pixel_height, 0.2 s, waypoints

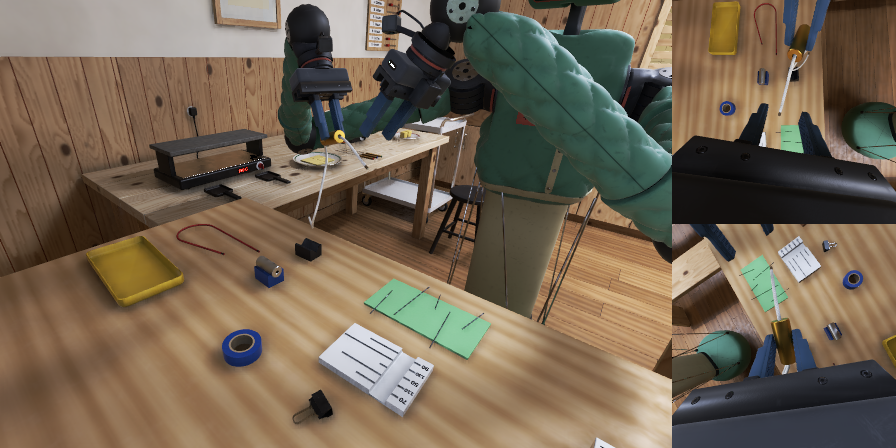R -4 146 703, 25 87 -43, -86 0 -50, 24. L 75 119 602, -45 85 29, 78 21 59, 44. Camera 447, 1 44 90, 100 -2 0

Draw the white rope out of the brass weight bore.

R331131302500500500476 L377129328
